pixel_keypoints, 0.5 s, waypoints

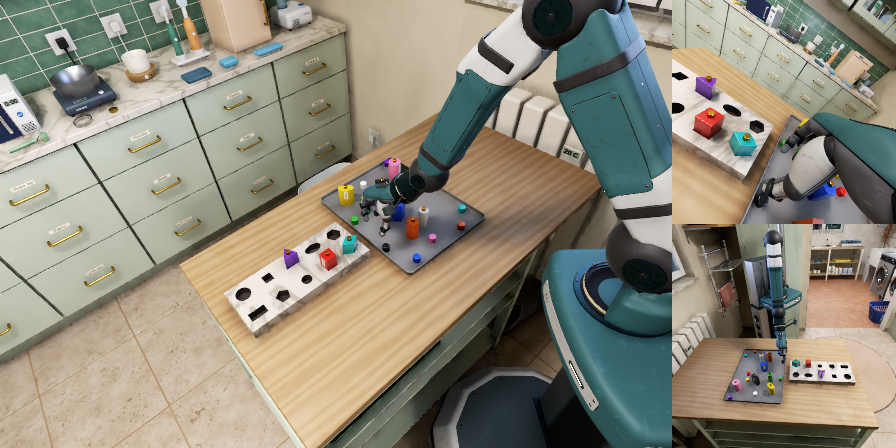R 92 0 957, -4 75 66, -57 -56 60, 29, tips 16 16 125, 15 77 125, 6 44 74. Base. Camera 1550, -9 -69 -72

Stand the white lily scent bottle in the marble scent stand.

R589410540592472548582458543i500500500m500500500 B500500500
